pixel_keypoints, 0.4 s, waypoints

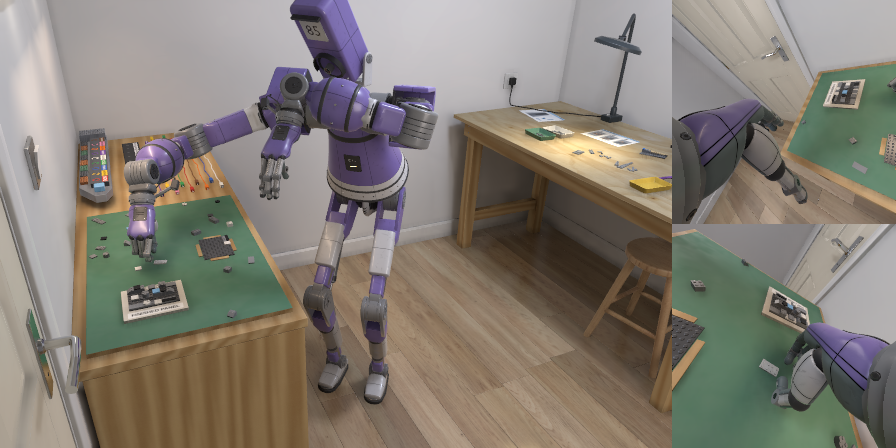R -478 87 1456, 0 89 45, 10 45 -89, 12, tips 18 28 106, 18 66 108, 6 43 74, -10 40 66. L -142 -95 1319, 0 89 46, 32 -43 84, 96, tips 15 12 123, 21 -106 124, 4 -106 125, -13 -107 122. Base. Camera 766, 0 -89 -46

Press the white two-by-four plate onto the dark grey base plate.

R317498505325553507322564503t500500500i500500500m500501499r500500500 B500500500
